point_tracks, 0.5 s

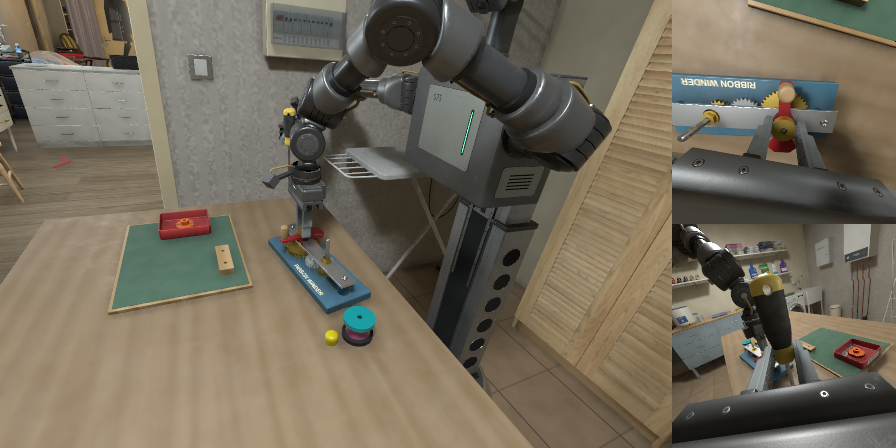R -132 -237 945, -15 50 -86, -99 -14 9, 26. L -77 10 780, -8 88 47, -39 -46 80, 31. Base. Camera 462, 8 -88 -47
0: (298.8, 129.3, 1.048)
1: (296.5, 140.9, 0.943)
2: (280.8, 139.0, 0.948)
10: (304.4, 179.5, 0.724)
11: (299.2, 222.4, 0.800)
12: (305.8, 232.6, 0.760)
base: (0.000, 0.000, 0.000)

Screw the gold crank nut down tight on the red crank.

0: (298.9, 129.2, 1.048)
1: (292.0, 140.3, 0.944)
2: (285.2, 139.4, 0.946)
10: (304.4, 179.3, 0.723)
11: (297.0, 221.1, 0.804)
12: (308.4, 233.9, 0.754)
